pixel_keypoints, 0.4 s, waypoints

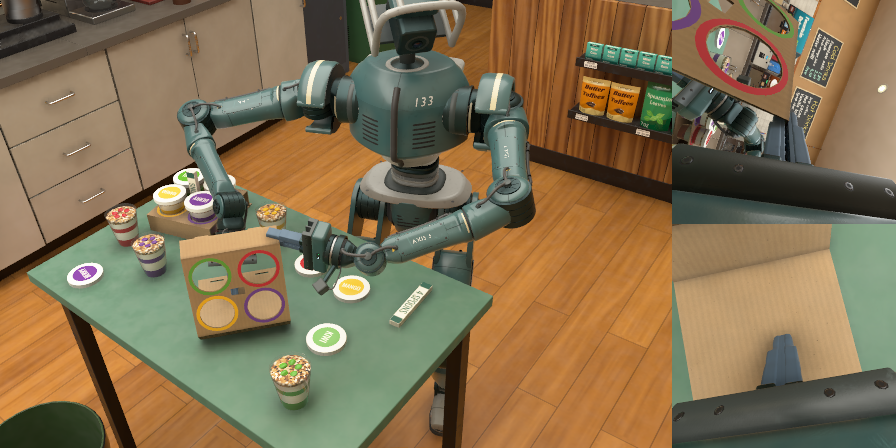R -237 165 1563, 4 100 9, -98 5 -17, 0. L -129 23 1380, -95 -23 21, -1 -66 -75, 2. Base. Camera 1048, -6 -81 -58

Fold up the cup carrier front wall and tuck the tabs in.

R395531502402607503394608503 L486515528434497537435506532 B500500500
